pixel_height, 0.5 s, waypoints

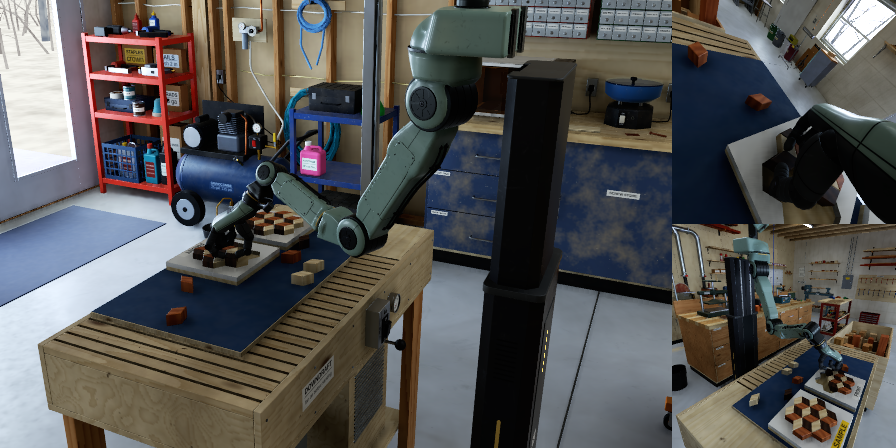R -289 769 1755, 1 100 0, -100 1 -9, 13, tips 22 33 129, 23 78 131, 8 54 76, -14 51 68. Base. Camera 827, 0 36 93, 100 0 0

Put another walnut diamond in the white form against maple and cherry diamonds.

R229258056500500500498t501500500i500499500m500500500r500500501 B500500500
